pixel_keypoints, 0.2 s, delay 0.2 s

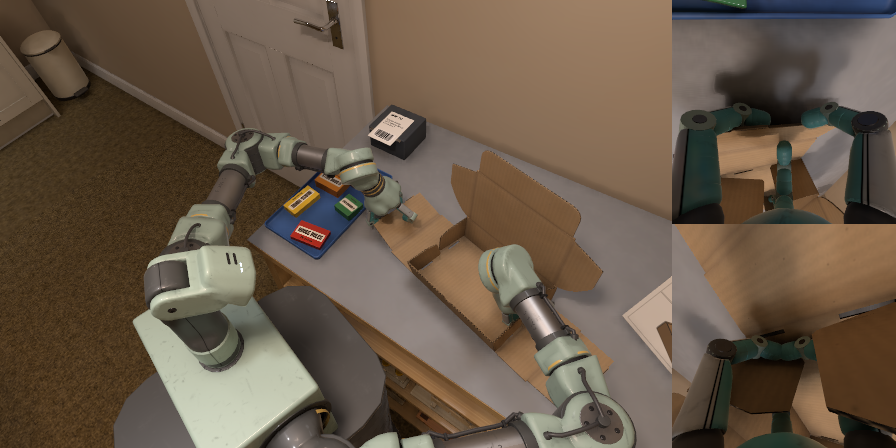R 405 181 1024, 45 43 78, -86 -4 52, 1, tips 0 -9 131, 4 0 131, -12 1 133. L 159 -21 1194, 49 43 76, 13 -90 42, 37, tips 0 29 132, 23 -11 130, -21 -12 130. Base. Camera 978, -14 -60 -79

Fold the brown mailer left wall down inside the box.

R676606514692631511678628515t500512492i485494486m520494485 L542448495565464497562505487t500509508i516487514m486492513 B500500500
